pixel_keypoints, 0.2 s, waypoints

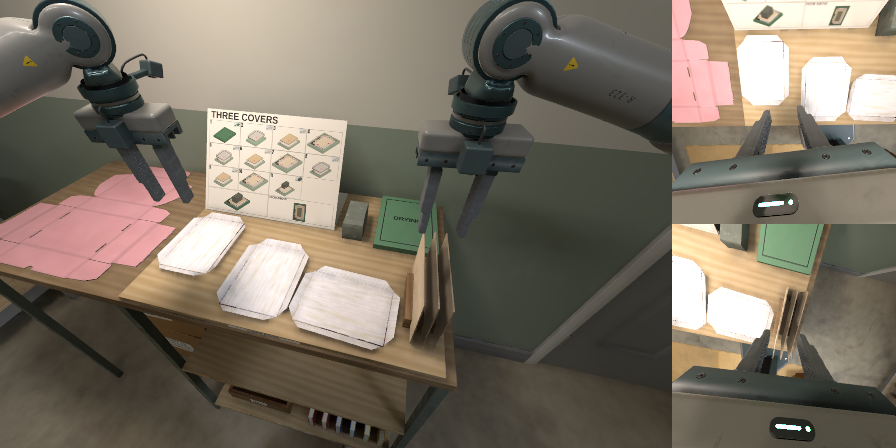R 177 3 449, 1 76 65, 99 10 -13, 51. L -317 -58 520, 2 70 71, 99 7 -9, 49. Base. Camera 541, 0 -75 -66

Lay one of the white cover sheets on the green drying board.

R599428557573515544592519553 L281399621329466619309463619 B500500500
